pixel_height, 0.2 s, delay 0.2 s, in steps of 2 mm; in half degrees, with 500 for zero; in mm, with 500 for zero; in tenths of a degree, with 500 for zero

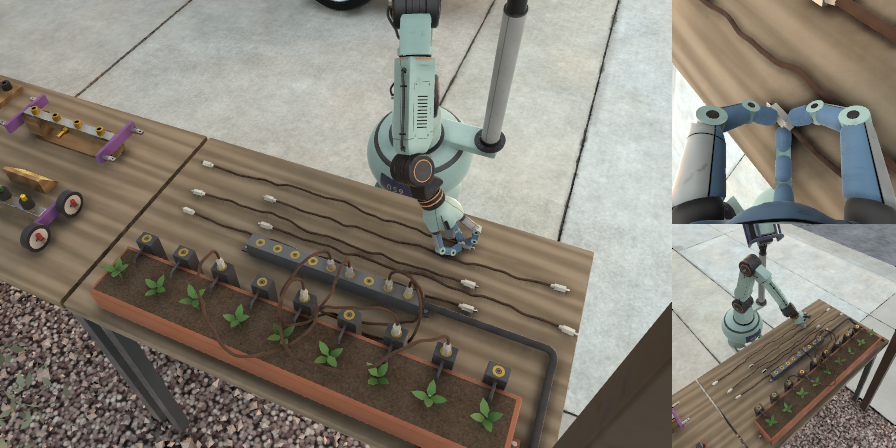R 269 1051 803, 53 82 -21, -76 57 30, 15, tips 0 -16 133, 13 7 133, -14 7 133. Base. Camera 1908, -3 77 64, 100 3 0

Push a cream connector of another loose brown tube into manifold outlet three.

R462245427500500500485t500504498i495497497m506498497
